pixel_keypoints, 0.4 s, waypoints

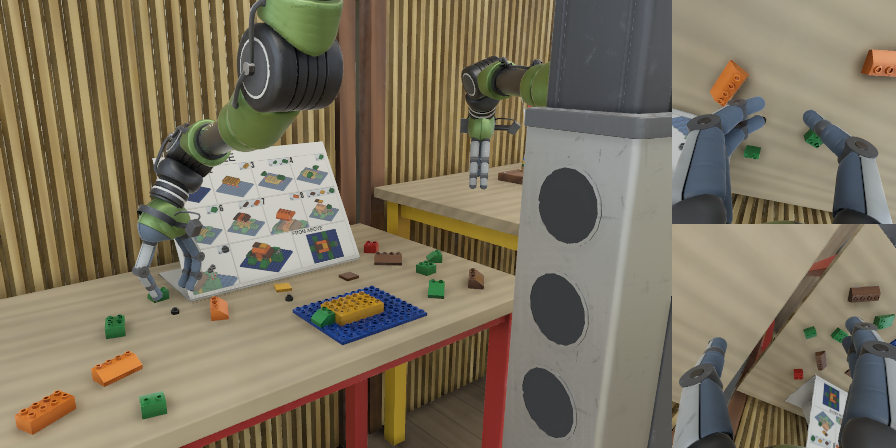R 332 -111 1293, 1 96 27, -24 26 -94, 126, tips 0 -75 146, 12 74 147, -12 74 147. L -283 106 956, 3 96 27, -64 22 -74, 42, tips 0 30 146, 12 -29 147, -12 -29 147. Base. Camera 438, -1 -96 -27

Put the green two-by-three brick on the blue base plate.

R643350500t500500500i500500500m500500500 L271487488262593503298585474t500500500i500499500m500501500 B500500500
